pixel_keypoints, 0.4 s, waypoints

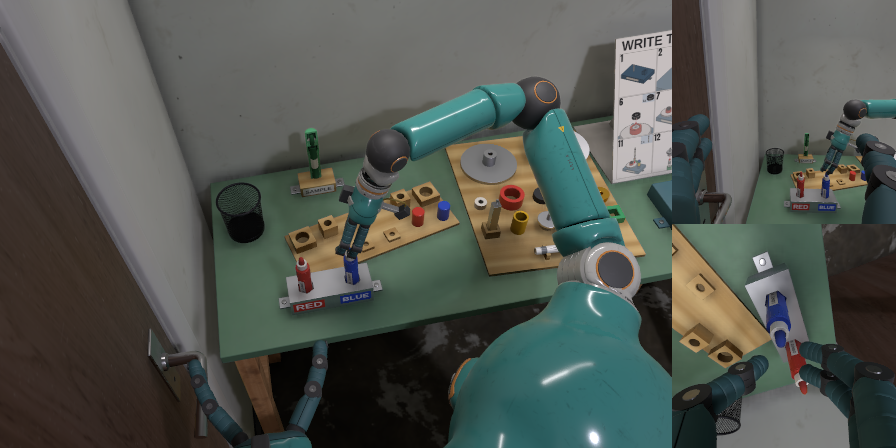R 21 33 1137, -28 66 70, -10 71 -70, 27, tips 0 -23 145, 12 22 147, -12 21 147. L -92 167 702, -19 -81 55, 98 -16 10, 126, tips 0 75 145, 12 -74 147, -12 -74 147. Base. Camera 1068, -6 -64 -77

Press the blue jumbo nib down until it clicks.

R531497474513521489511557495t500500500i500500500m500500500 B500500500
